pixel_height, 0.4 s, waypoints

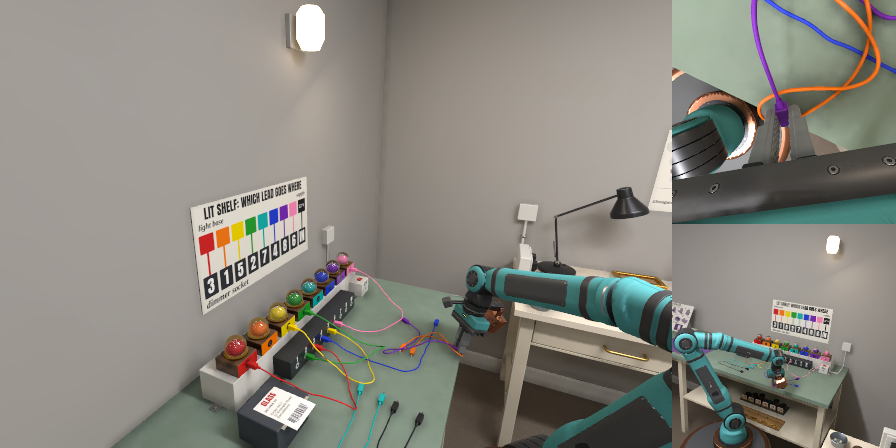R 379 657 896, -24 97 -5, -22 -1 98, 12. Camera 681, 0 29 96, 100 -1 0

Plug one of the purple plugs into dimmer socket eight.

R461323101501486495488
